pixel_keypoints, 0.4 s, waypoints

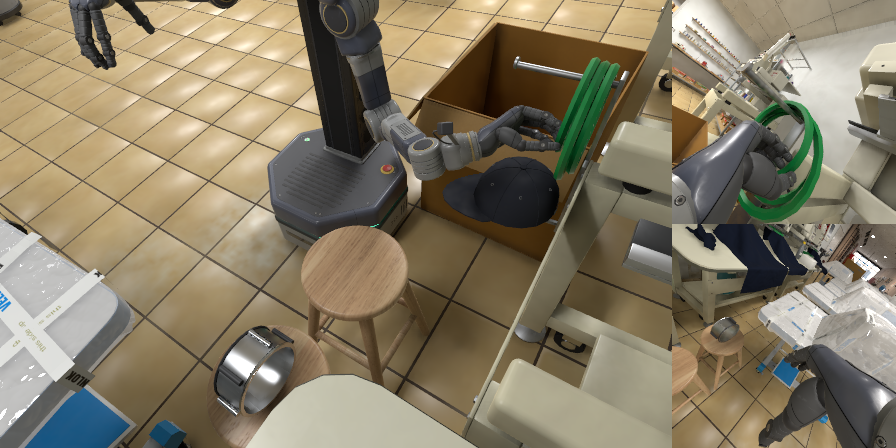R -373 -326 757, 25 65 71, -35 75 -56, 96, tips 15 -12 123, 21 106 124, 4 106 125, -13 107 122, -28 104 102. L 402 -159 765, 82 38 -43, -46 88 -11, 12, tips 15 -30 124, 21 -58 125, 4 -55 125, -13 -59 121, -27 -54 109. Camera 1309, -14 -62 -77

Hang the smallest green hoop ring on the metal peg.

R249132500313207500273255500 L654343500713382499722356500t500504500i501496501m500496500r500496500l500496500
